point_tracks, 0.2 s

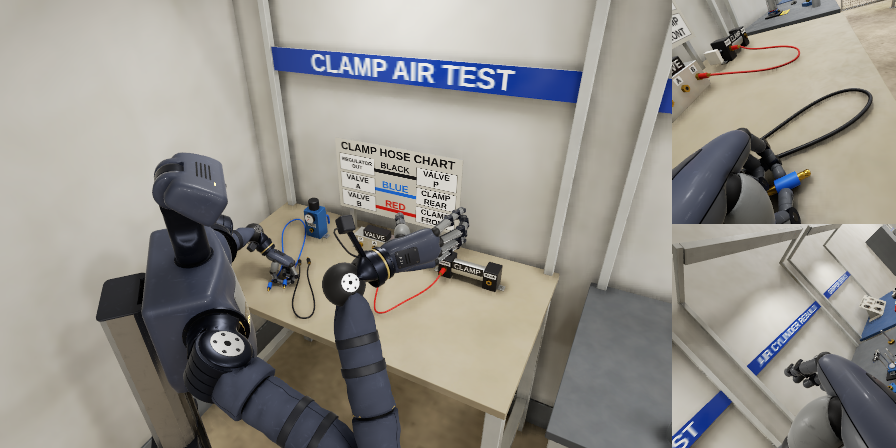R 175 -14 919, 37 -51 78, 90 -3 -44, 96, tips 15 -12 123, 21 106 124, 4 106 125, -13 107 122, -28 104 102. L -183 222 1797, 7 98 21, -99 4 13, 3, tips 18 -34 106, 18 -58 108, 7 -45 63, -10 -42 56, -22 -41 51. Base. Camera 1150, -8 -84 -54
0: (412.8, 250.8, 0.826)
1: (399.0, 216.6, 0.945)
2: (459.9, 214.1, 0.894)
3: (0.015, -0.012, 0.123)
4: (0.021, 0.106, 0.124)
5: (0.004, 0.106, 0.125)
6: (-0.013, 0.107, 0.122)
7: (-0.028, 0.104, 0.102)
10: (281.8, 252.3, 1.772)
11: (281.7, 284.0, 1.798)
12: (287.8, 283.9, 1.795)
13: (0.018, -0.034, 0.106)
14: (0.018, -0.058, 0.108)
15: (0.007, -0.045, 0.063)
16: (-0.010, -0.042, 0.056)
17: (-0.022, -0.041, 0.051)
base: (0.000, 0.000, 0.000)

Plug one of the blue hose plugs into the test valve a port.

0: (412.7, 250.9, 0.825)
1: (398.9, 216.7, 0.945)
2: (459.9, 214.2, 0.893)
10: (281.2, 248.9, 1.764)
11: (281.6, 280.9, 1.790)
12: (286.9, 280.7, 1.788)
13: (0.018, -0.038, 0.104)
14: (0.019, -0.052, 0.104)
16: (-0.010, -0.043, 0.056)
17: (-0.021, -0.041, 0.051)
